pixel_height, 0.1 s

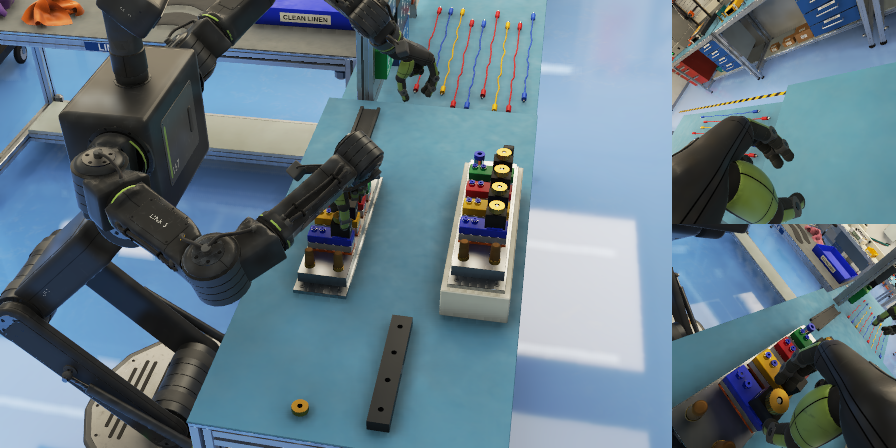R -23 1010 1314, 0 100 0, -18 0 98, 39, tips 15 20 124, 24 73 126, 6 74 125, -10 40 66, -21 39 60. L 142 990 1713, 0 100 2, -90 1 -44, 36, tips 15 -21 124, 24 -72 125, 7 -72 125, -10 -40 66, -22 -40 59. Base. Camera 1122, -2 62 79, 100 3 0

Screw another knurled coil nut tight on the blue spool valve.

R340213111500447499501t500500500i500500500m500500500r500500500l500500500 L415092132t501501500i500500500m500499500r500500500l501500500 B500500500
